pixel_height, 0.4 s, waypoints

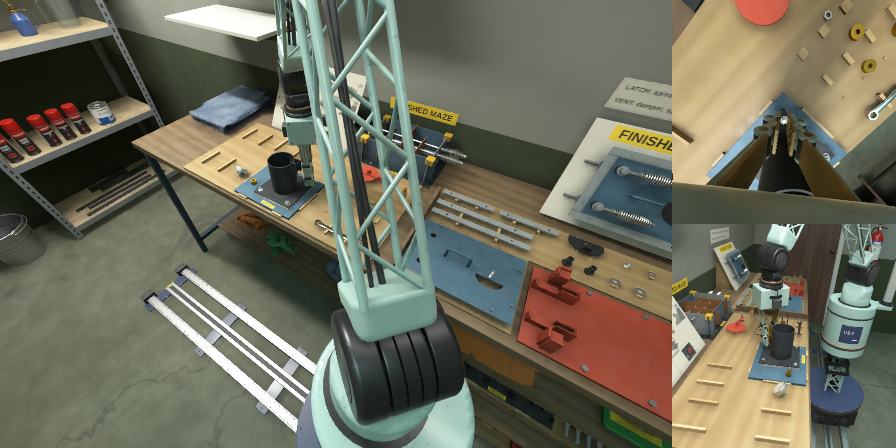R -95 625 778, 4 100 -4, 3 -4 -100, 12. Base. Camera 678, 0 74 67, 100 0 0

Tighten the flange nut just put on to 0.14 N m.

R308177053502573497488 B500500500
